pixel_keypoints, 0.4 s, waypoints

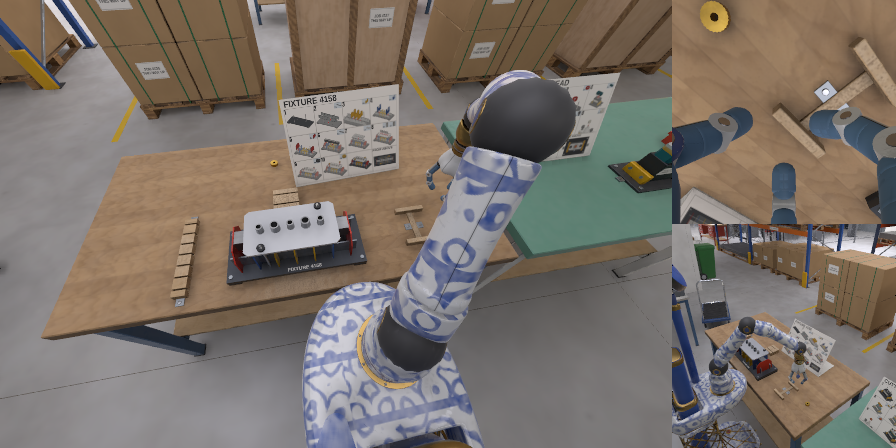R 329 -106 762, 0 56 83, -88 39 -26, 44, tips 0 -33 146, 25 14 146, -25 14 146. Base. Camera 714, 0 -55 -83

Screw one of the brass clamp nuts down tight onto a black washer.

R645421587632451583621469571t500502500i502501501m498501501
